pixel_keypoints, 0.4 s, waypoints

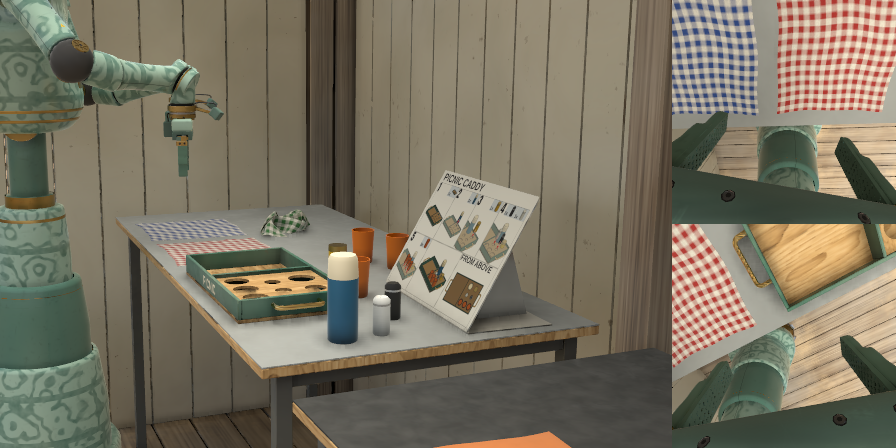R -367 -134 2264, 0 98 19, 13 18 -97, 110. L -425 -199 2603, 0 98 19, 13 19 -97, 110. Base. Camera 556, 0 -98 -19

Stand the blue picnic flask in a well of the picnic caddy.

R347341500349411500347422500 L346327500346396500348388500 B535393524
